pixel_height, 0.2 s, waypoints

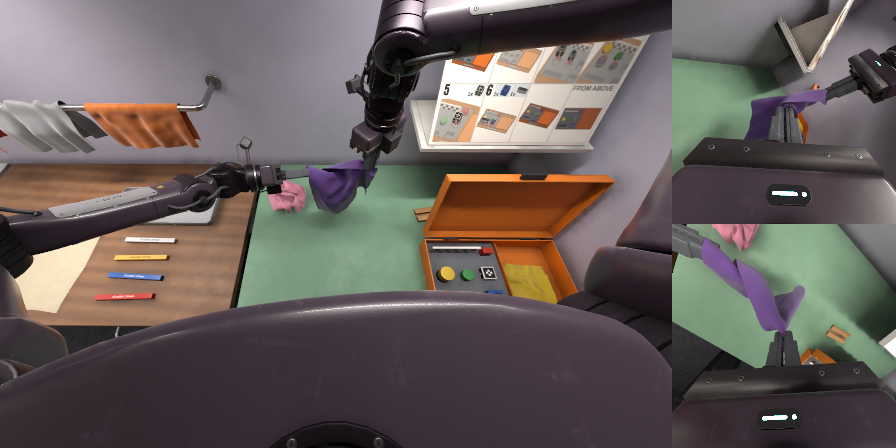R 81 405 377, -4 100 4, 74 0 67, 2. L -74 466 403, 95 16 27, 29 -78 -56, 2. Base. Head -6 62. Camera 712, 0 88 47, 100 0 0

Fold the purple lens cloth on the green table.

R372164303500493500502 L306170246487506503498 B500500500
